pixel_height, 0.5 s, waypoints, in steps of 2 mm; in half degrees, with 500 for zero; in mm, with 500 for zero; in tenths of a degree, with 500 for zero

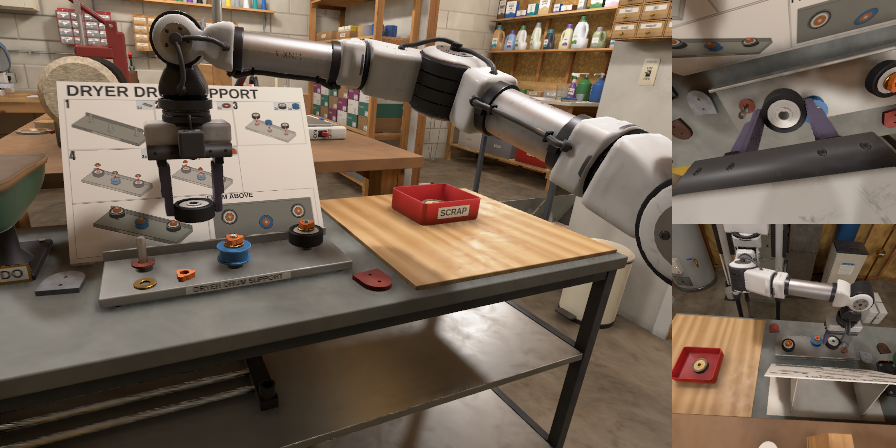R -201 199 595, 1 100 0, 91 -1 41, 57. Base. Camera 1105, 2 35 94, 100 -4 0

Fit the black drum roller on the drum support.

R161206453500500501490
